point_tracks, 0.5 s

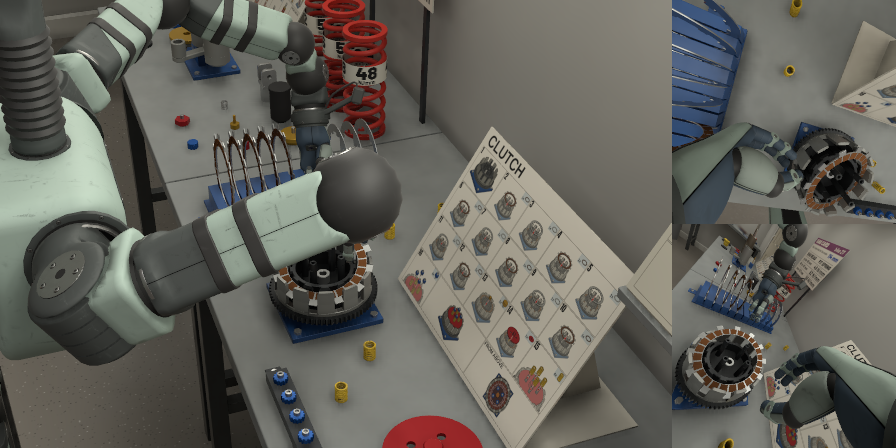R 27 30 1468, -7 71 70, 35 -64 69, 30, tips 13 18 104, 20 60 105, 5 61 105, -8 34 56. L -22 -51 1691, 3 82 -57, -9 -57 -82, 12, tips 12 -27 104, 20 -52 106, 5 -52 105, -9 -34 54. Base. Camera 1054, -1 -82 -57
0: (361.6, 181.9, 1.385)
1: (347.9, 255.6, 1.451)
2: (359.5, 232.9, 1.485)
3: (0.013, 0.018, 0.104)
4: (0.020, 0.060, 0.105)
5: (0.005, 0.061, 0.105)
6: (-0.008, 0.034, 0.056)
10: (320.4, 135.7, 1.760)
11: (320.7, 186.2, 1.678)
12: (322.7, 197.7, 1.704)
13: (0.012, -0.027, 0.104)
14: (0.020, -0.052, 0.106)
15: (0.005, -0.052, 0.105)
16: (-0.009, -0.034, 0.054)
base: (0.000, 0.000, 0.000)

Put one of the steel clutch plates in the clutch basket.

0: (361.5, 181.8, 1.385)
1: (347.9, 255.5, 1.451)
2: (359.5, 232.9, 1.485)
6: (-0.008, 0.035, 0.055)
10: (340.8, 100.6, 1.759)
11: (329.9, 161.3, 1.705)
12: (336.5, 168.9, 1.734)
14: (0.019, -0.052, 0.106)
16: (-0.009, -0.034, 0.055)
